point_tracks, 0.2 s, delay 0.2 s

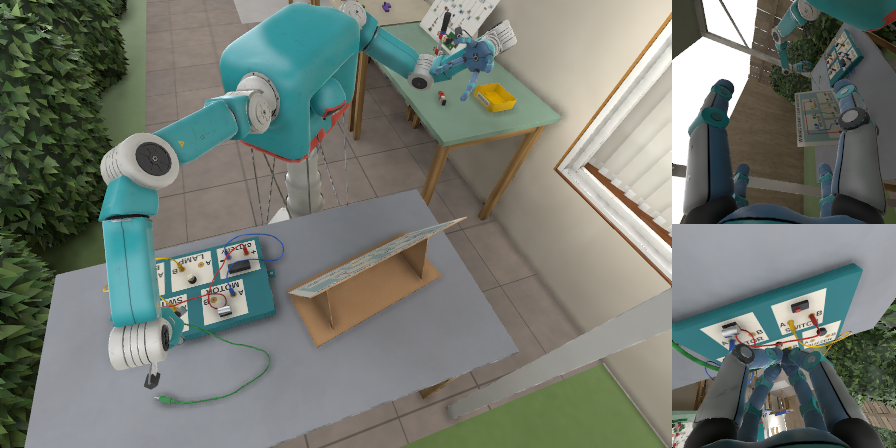R -361 214 721, -27 14 95, -66 -74 -8, 3, tips 0 -11 120, 4 0 121, 0 5 122, -13 0 121. L 327 -401 871, -68 62 -40, -66 -27 70, 126, tips 0 73 123, 73 0 123, 0 -73 123, -73 0 123. Base. Camera 880, 3 -60 -80
0: (154.4, 331.6, 0.607)
1: (171.6, 325.9, 0.722)
2: (164.3, 318.4, 0.720)
3: (0.000, -0.011, 0.120)
4: (0.004, 0.000, 0.121)
5: (0.000, 0.005, 0.122)
6: (-0.013, 0.000, 0.121)
10: (483.1, 50.5, 0.918)
11: (435.8, 70.9, 0.922)
12: (487.6, 67.8, 0.819)
13: (0.000, 0.073, 0.123)
14: (0.073, 0.000, 0.123)
15: (0.000, -0.073, 0.123)
16: (-0.073, 0.000, 0.123)
base: (0.000, 0.000, 0.000)

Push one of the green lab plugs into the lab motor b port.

0: (121.5, 308.3, 0.608)
1: (173.4, 296.1, 0.722)
2: (167.3, 289.9, 0.726)
3: (0.000, 0.007, 0.107)
4: (-0.026, 0.000, 0.093)
5: (0.000, -0.027, 0.092)
6: (0.016, 0.000, 0.098)
